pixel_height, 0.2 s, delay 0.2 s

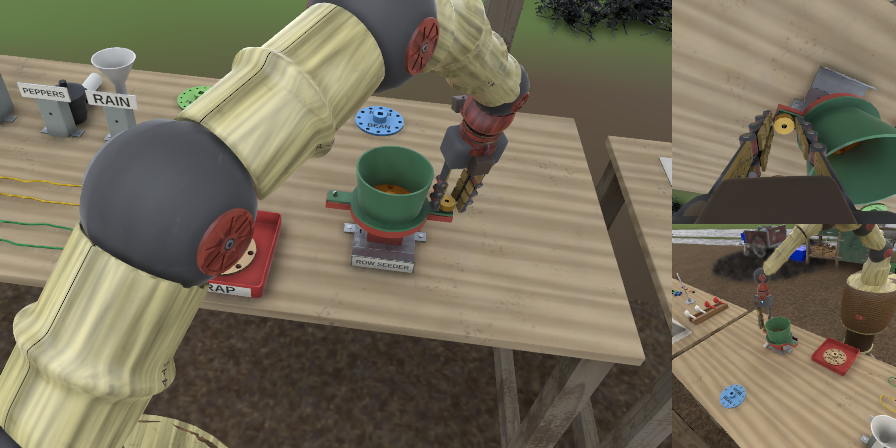R 246 713 790, -6 98 20, -96 0 -27, 35. Camera 829, 4 71 71, 100 -5 0

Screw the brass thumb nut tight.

R449197115500412500500
